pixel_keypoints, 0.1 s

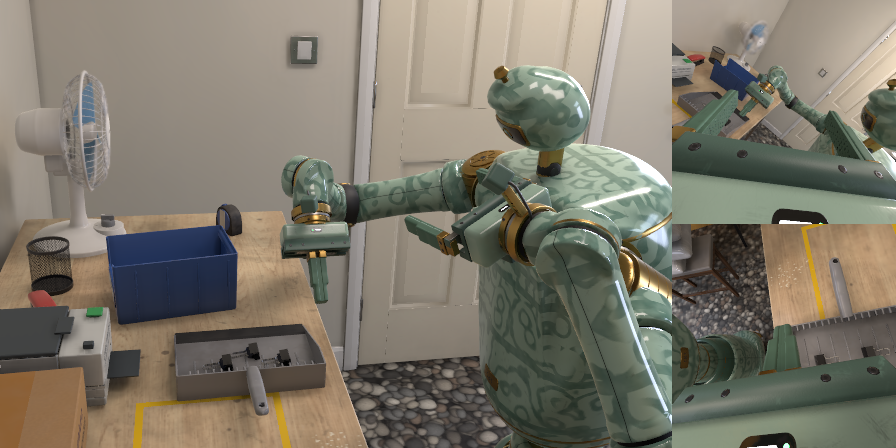R -25 118 1242, 12 94 -32, -97 4 -23, 0. L 145 -29 947, -51 -28 81, 80 -51 33, 110. Camera 1585, 4 -92 -38

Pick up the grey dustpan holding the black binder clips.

R475513504501612507466616500 L680505500
